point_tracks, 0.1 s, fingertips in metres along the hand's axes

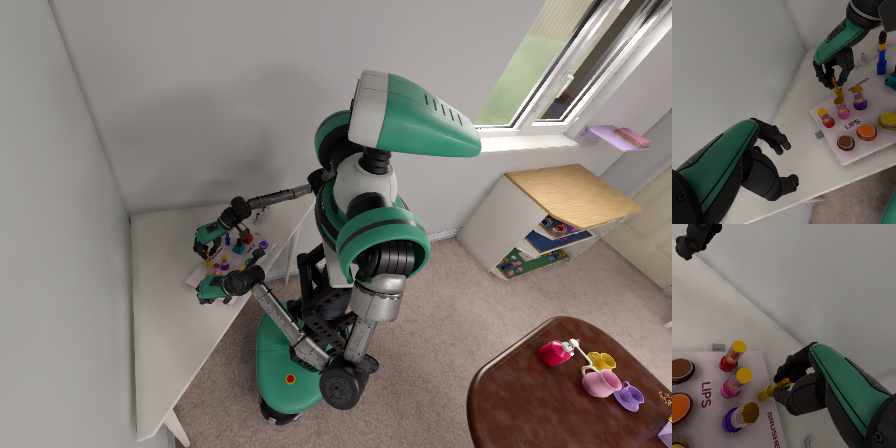R -462 108 1090, -31 71 63, -82 14 -56, 3, tips 16 37 124, 24 55 125, 5 55 125, -10 43 57, -22 41 51. L -357 221 912, -23 67 70, 94 35 -3, 38, tips 15 -21 125, 24 -73 126, 6 -73 126, -10 -40 66, -21 -39 60. Base. Camera 1019, 23 -68 -70
0: (208.0, 229.9, 1.014)
1: (209.7, 252.4, 1.097)
2: (203.1, 253.6, 1.084)
3 thumb: (0.016, 0.037, 0.124)
4 index: (0.024, 0.055, 0.125)
5 middle: (0.005, 0.055, 0.125)
6 ring: (-0.010, 0.043, 0.057)
7 little: (-0.022, 0.041, 0.051)
10: (214.2, 274.4, 0.827)
11: (225.2, 299.9, 0.911)
12: (207.4, 293.1, 0.913)
13 thumb: (0.015, -0.021, 0.125)
14 index: (0.024, -0.073, 0.126)
15 middle: (0.006, -0.073, 0.126)
16 ring: (-0.010, -0.040, 0.066)
17 little: (-0.021, -0.039, 0.060)
base: (0.000, 0.000, 0.000)

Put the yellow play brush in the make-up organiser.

0: (208.0, 230.1, 1.015)
1: (213.2, 252.0, 1.105)
2: (199.6, 254.5, 1.079)
3 thumb: (0.015, 0.024, 0.124)
4 index: (0.024, 0.069, 0.126)
5 middle: (0.006, 0.069, 0.125)
6 ring: (-0.010, 0.041, 0.064)
7 little: (-0.021, 0.040, 0.057)
10: (214.2, 274.4, 0.827)
11: (225.2, 300.0, 0.911)
12: (207.4, 293.1, 0.913)
13 thumb: (0.015, -0.020, 0.125)
17 little: (-0.021, -0.039, 0.059)
